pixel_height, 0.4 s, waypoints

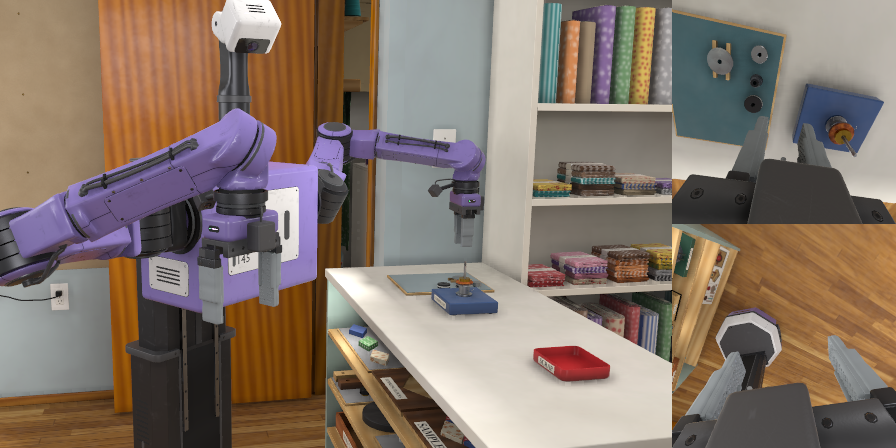R -120 274 953, 0 100 0, -61 0 -80, 94. L 328 361 1865, 0 100 0, 19 0 -98, 36. Base. Camera 506, 0 17 99, 100 -1 0

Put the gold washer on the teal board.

R241303232500500500500 L465250140499500501504 B500500500
